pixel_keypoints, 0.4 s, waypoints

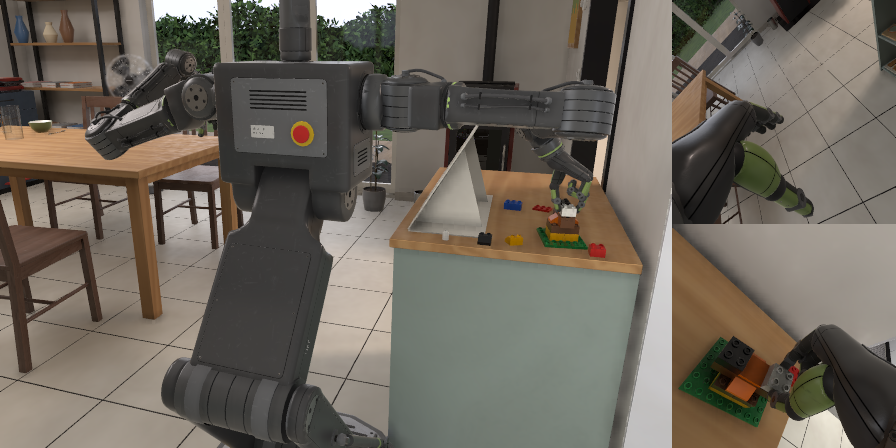R 548 -40 1286, -1 95 31, 98 6 -17, 15, tips 15 26 124, 15 66 125, 7 45 63, -10 43 56, -22 42 50. L -368 -279 1625, 0 95 31, -35 29 -89, 96, tips 15 12 123, 21 -106 124, 4 -106 125, -13 -107 122, -28 -104 102. Base. Camera 1265, 0 -95 -31

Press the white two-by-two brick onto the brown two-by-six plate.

R735406502724481501733481503t504539483i508462482m500499500r500500501l500500501 L373297500 B500499500
